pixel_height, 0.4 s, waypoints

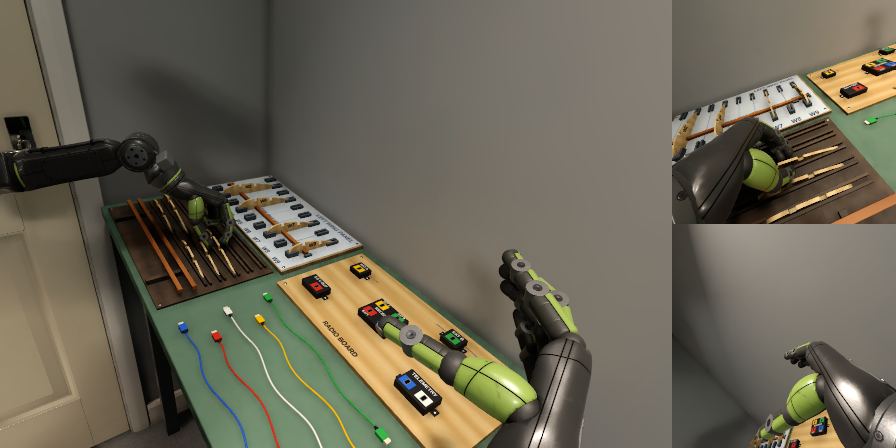R 111 196 252, -45 -7 89, 87 -26 42, 96, tips 15 -12 123, 21 106 124, 4 106 125, -13 107 122, -28 104 102. L -208 463 727, 23 92 -33, -81 -1 -59, 13, tips 15 -33 124, 23 -60 125, 6 -61 125, -10 -40 66, -21 -39 59. Base. Camera 484, 4 49 87, 100 -9 0

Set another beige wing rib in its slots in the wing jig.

L215239021500500500495t500497500i499502500m499503499r500500499l500500500 B500500500
